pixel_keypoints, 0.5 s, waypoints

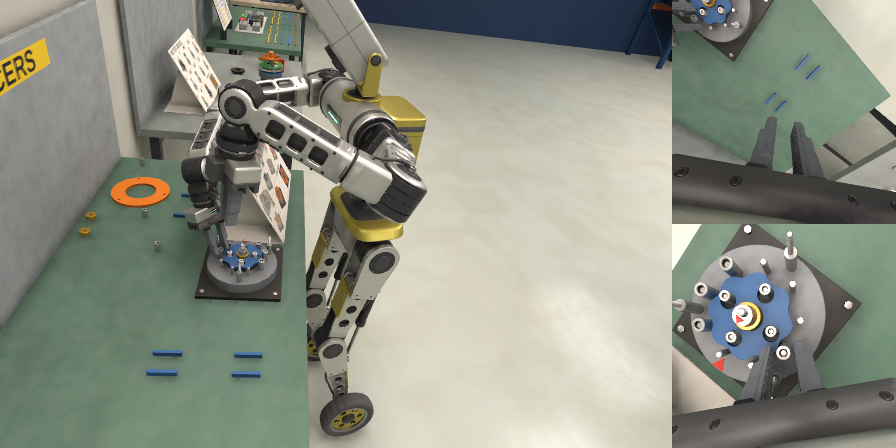R -301 60 1178, 16 91 39, -59 40 -70, 24. L -193 -17 819, -22 84 50, 52 53 -66, 18. Base. Camera 824, 12 -82 -56

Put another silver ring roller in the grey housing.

R366442486383504487372513490 L400394500 B500500500
